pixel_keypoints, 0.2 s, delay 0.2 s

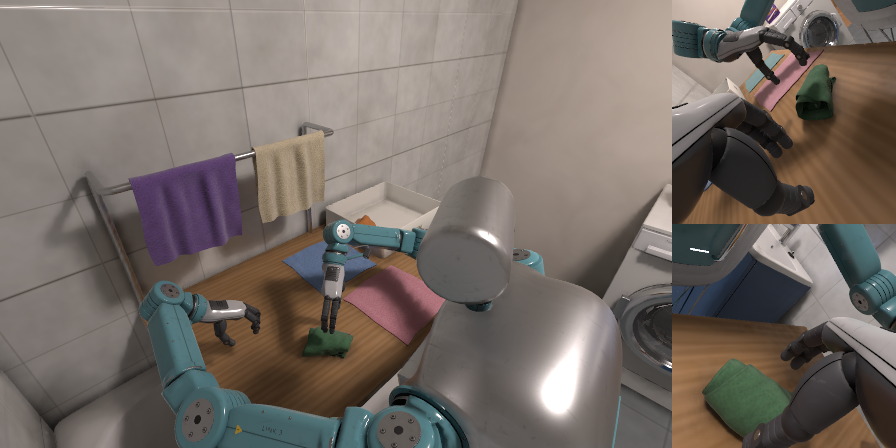R -6 245 886, -2 93 37, -20 36 -91, 86, tips 15 -4 124, 21 97 126, 4 97 125. L -233 278 835, 19 79 59, -84 44 -32, 46, tips 15 -16 124, 21 -77 125, 4 -77 125. Base. Camera 762, -1 -86 -51

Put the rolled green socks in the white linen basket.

R499576518501623503492652510t500501500i500500500m500500500 L389618500394675498420652501t500500500i500499500m500500500
